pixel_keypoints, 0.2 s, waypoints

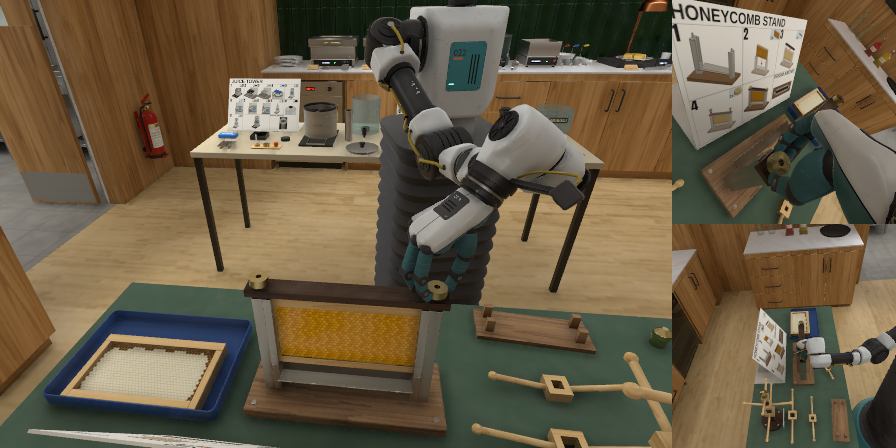R 142 89 540, 2 87 50, -96 15 -24, 22, tips 15 28 124, 24 65 125, 6 64 125, -10 42 56, -22 42 51. Base. Camera 599, -2 -86 -50

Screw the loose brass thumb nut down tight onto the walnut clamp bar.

R610480499607588496590594503t505522493i498489497m500491496r500499500l500500500 B500500500
